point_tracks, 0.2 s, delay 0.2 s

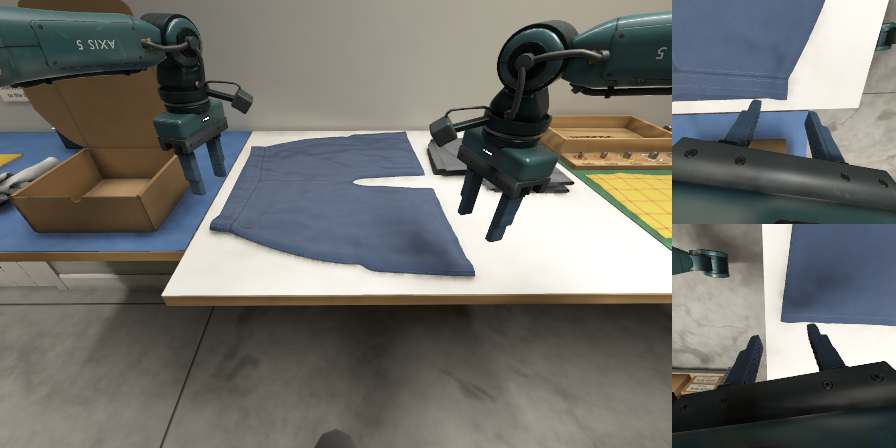R 209 -7 442, 0 79 61, -27 -59 76, 56. L -223 -80 535, -1 79 61, -25 59 -77, 55. Base. Head 0 38. Camera 1186, 0 -79 -61
0: (507.5, 138.3, 0.368)
1: (496.9, 234.0, 0.413)
2: (463.8, 204.0, 0.470)
10: (188.5, 107.5, 0.462)
11: (195.2, 188.1, 0.506)
12: (219.7, 167.9, 0.564)
base: (0.000, 0.000, 0.000)
head: (0.000, 0.661)

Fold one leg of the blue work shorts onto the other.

0: (492.5, 174.0, 0.402)
1: (479.0, 258.7, 0.447)
2: (459.1, 227.8, 0.504)
10: (196.9, 138.1, 0.493)
11: (206.8, 211.4, 0.538)
12: (221.3, 190.4, 0.594)
head: (0.000, 0.664)
